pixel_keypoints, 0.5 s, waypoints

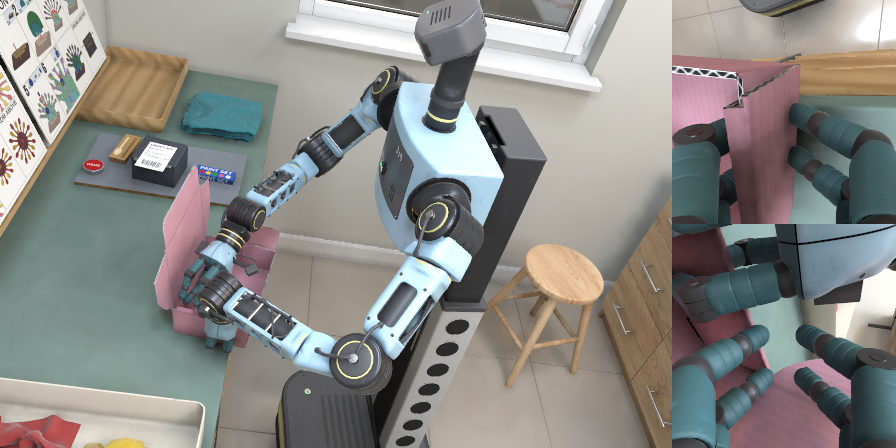R -300 159 1379, -46 82 -34, -6 -41 -91, 18, tips 19 -18 131, 19 16 131, -19 16 131, -19 -16 131. L -241 240 1421, -12 49 86, -19 84 -51, 3, tips 19 9 128, 19 -10 128, -19 -10 128, -19 9 128. Base. Camera 1960, 18 -75 -64

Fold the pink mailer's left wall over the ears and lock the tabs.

R386546506361623514353611500t499479503i500500501m500500500r500500500 L387633500387668501389658499t500485493i500527483m500526484r500474485 B500500500
